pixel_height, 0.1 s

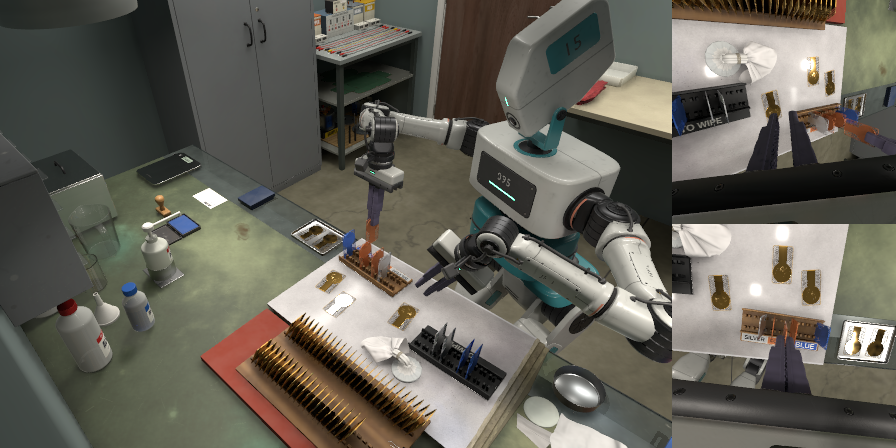R 80 746 1001, -8 99 -7, -69 0 73, 1. L 184 751 751, -37 85 38, -67 -52 52, 16. Base. Camera 942, -2 60 80, 100 3 0

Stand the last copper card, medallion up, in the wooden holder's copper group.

R372219197500500500499 L425285191 B500500500
